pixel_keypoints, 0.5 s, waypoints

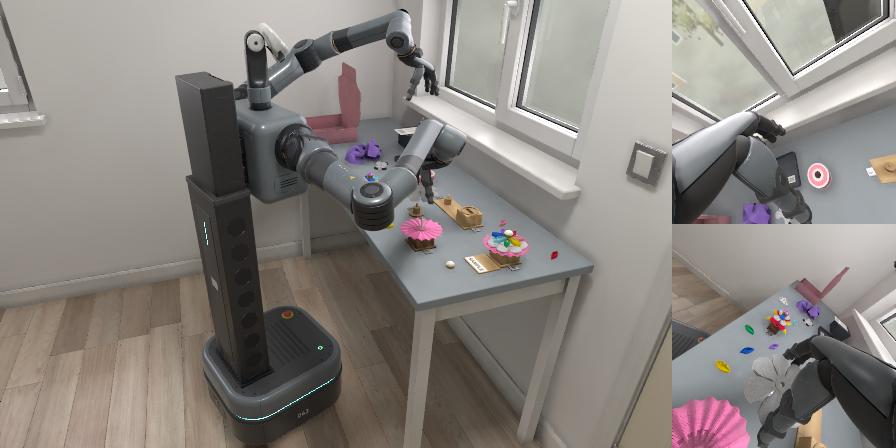R 262 -98 1452, 1 87 49, -30 -47 83, 96, tips 16 -10 123, 29 104 124, 6 102 125, -17 97 121. L 288 -435 1587, 1 87 49, -81 30 -51, 96, tips 17 13 122, 29 -106 123, 6 -107 125, -18 -107 121. Base. Camera 757, -1 -87 -49

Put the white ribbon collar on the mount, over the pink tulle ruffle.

R590420444595489448579467443t501514504i499489503m500496500r500500500 L587249500572309500596301500 B500500500
